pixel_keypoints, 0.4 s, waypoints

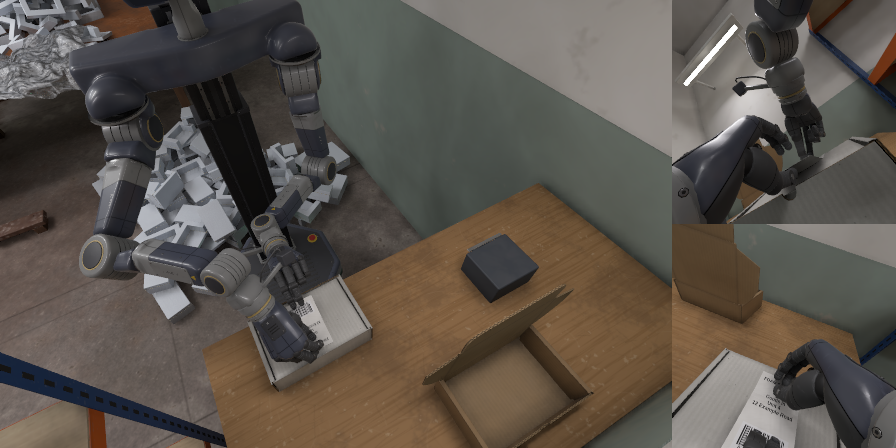R -47 243 723, 43 44 79, 45 65 -61, 4, tips 15 37 125, 24 56 125, 6 55 124, -10 40 66, -21 39 59. L -87 170 762, 46 87 -20, -11 28 95, 27, tips 15 -25 124, 24 -67 126, 7 -67 125, -10 -40 66, -22 -39 59. Base. Camera 1643, -8 -60 -79

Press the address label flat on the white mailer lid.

R447661517474664520481686513t500500500i500500500m501521508r500500500l500500499 L433533503456605499456603508t500499500i500500500m500500500r500500500l500500500 B500500500
